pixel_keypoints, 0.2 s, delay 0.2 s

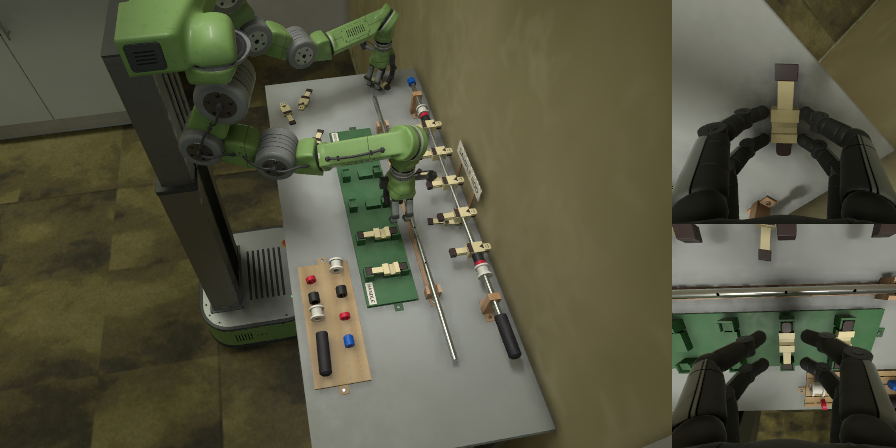R 161 -40 1356, 0 57 82, 16 81 -57, 38, tips 18 -27 146, 18 27 146, -18 27 146, -18 -27 147. L 160 -510 1826, 1 57 82, 63 -64 43, 33, tips 18 24 147, 18 -25 147, -18 -25 147, -18 24 147. Base. Camera 1231, -1 -57 -82

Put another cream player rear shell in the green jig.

R563433500t500500500i500500500m500500500r500501500 L545246500545284498541292503t500483494i500523492m500522492r500477492 B500500500
